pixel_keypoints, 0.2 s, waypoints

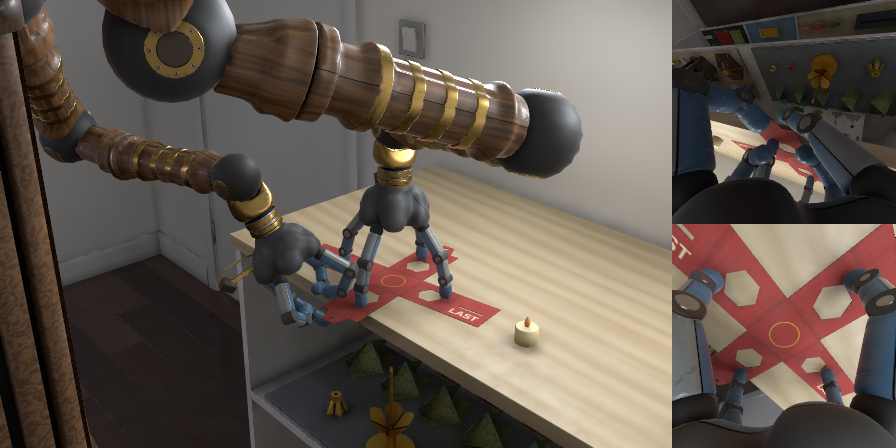R 104 90 1491, 2 91 42, 82 23 -53, 192, tips 0 -106 180, 105 -1 178, 0 106 179, -105 0 179. L -22 160 1408, 50 83 25, -83 37 41, 14, tips 0 0 178, 34 0 132, 0 -34 132, -34 0 132. Base. Camera 725, -2 -91 -42

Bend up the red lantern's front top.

R557486501509555500605599502t500501499i500500500m501497501r503501501 L453542505484631502497622504t500500500i500500500m500500500r500500500 B500500500
